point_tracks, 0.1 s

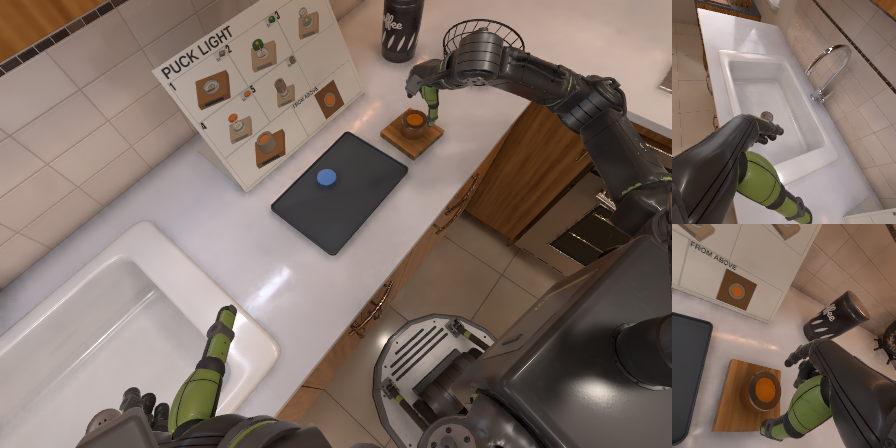R 188 -261 772, 7 43 90, -39 -82 42, 54, tips 15 0 124, 15 93 125, 7 44 73, -10 41 63, -21 38 58. L -142 126 319, -32 -41 85, 73 -68 -6, 96, tips 15 12 123, 21 -106 124, 4 -106 125, -13 -107 122, -28 -104 102. Base. Camera 684, -5 -44 -90
0: (428.4, 60.0, 0.664)
1: (427.6, 117.3, 0.757)
2: (411.4, 94.8, 0.787)
3: (0.015, 0.000, 0.124)
4: (0.015, 0.093, 0.125)
5: (0.007, 0.044, 0.073)
6: (-0.010, 0.041, 0.063)
7: (-0.021, 0.038, 0.058)
10: (167.9, 504.0, 0.216)
11: (224.9, 317.7, 0.315)
12: (136.3, 401.0, 0.322)
13: (0.015, 0.012, 0.123)
14: (0.021, -0.106, 0.124)
15: (0.004, -0.106, 0.125)
16: (-0.013, -0.107, 0.122)
17: (-0.028, -0.104, 0.102)
base: (0.000, 0.000, 0.000)

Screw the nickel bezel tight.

0: (438.0, 54.8, 0.635)
1: (441.9, 112.8, 0.727)
2: (424.5, 89.8, 0.759)
3: (0.016, 0.000, 0.124)
5: (0.007, 0.044, 0.074)
6: (-0.010, 0.041, 0.065)
10: (168.3, 504.6, 0.216)
11: (225.2, 318.0, 0.315)
12: (136.5, 401.3, 0.322)
